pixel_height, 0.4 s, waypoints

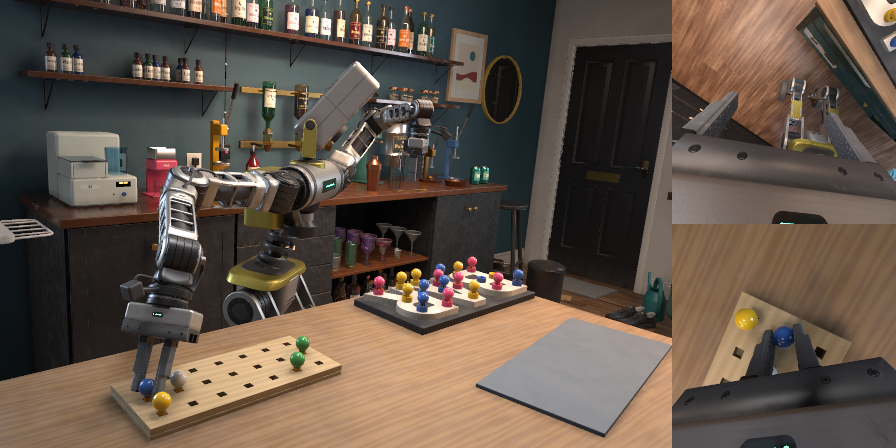R -265 432 792, -10 88 -46, -98 0 21, 25. L 266 190 1772, 0 100 0, -31 0 -95, 110. Base. Camera 473, 1 20 98, 100 -6 0

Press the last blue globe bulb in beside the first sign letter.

R148370066500500500491
